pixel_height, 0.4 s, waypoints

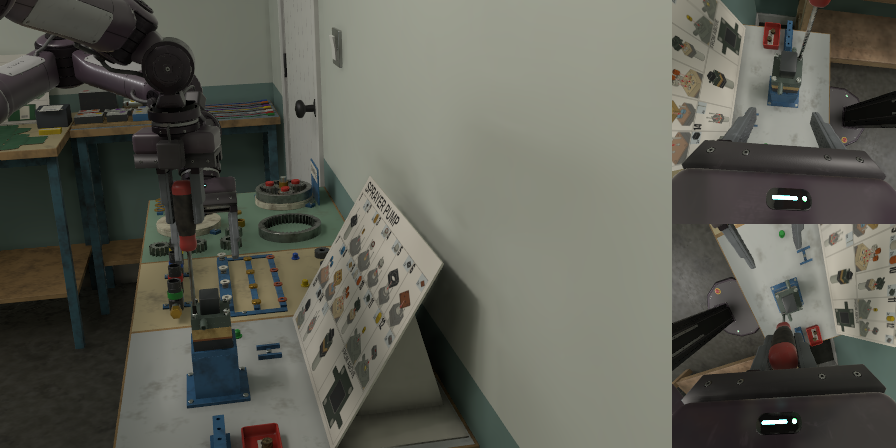R -223 348 1054, 1 100 0, 100 -1 -8, 29. L -221 458 1183, 10 82 -57, -98 0 -18, 78. Base. Camera 646, -1 33 94, 100 3 0

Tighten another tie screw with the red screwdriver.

R185216294500608499471 L206252188 B500500500
